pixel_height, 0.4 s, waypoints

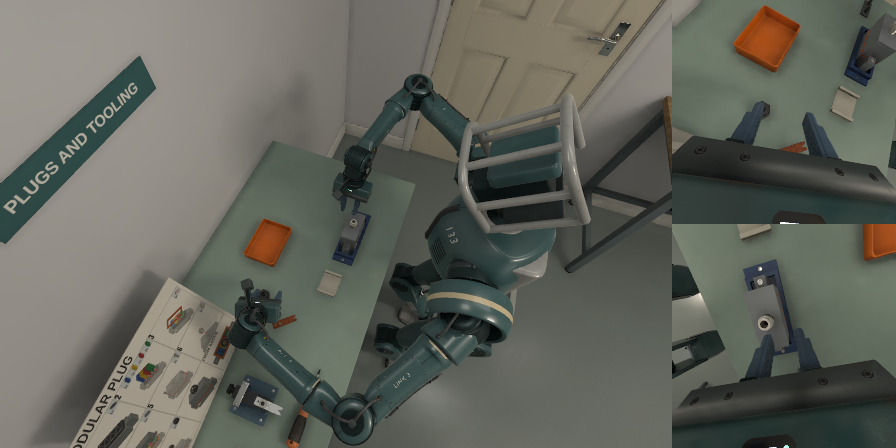R 58 957 620, -6 99 -15, -93 0 38, 29. L -178 979 339, 8 73 67, 100 -3 -9, 54. Base. Camera 1096, 1 86 51, 100 -2 0

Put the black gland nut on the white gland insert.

R335190140456506521500 L263291081448488502500 B500500500
